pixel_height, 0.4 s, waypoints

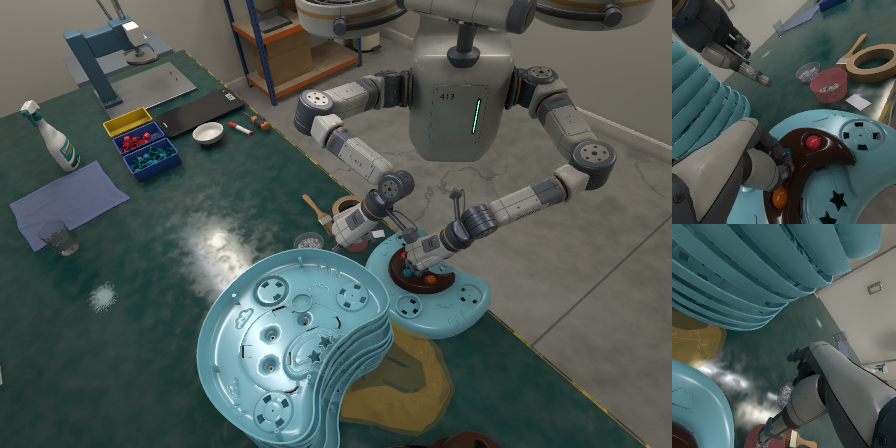R -42 757 593, -10 96 27, -92 2 -40, 72, tips 15 -12 123, 15 106 124, 6 43 74, -10 41 66, -22 39 60. L 120 836 587, -7 99 10, 99 6 8, 0, tips 16 -41 123, 17 -51 125, 7 -45 63, -10 -43 57, -22 -42 51. Camera 904, -7 74 66, 99 10 0

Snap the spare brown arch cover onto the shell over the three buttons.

R349248147501500500499t500501500i500501500m500500500r500500500l500500500 L416266062500500499500t500490497i502511495m500500500r500500500l500500500
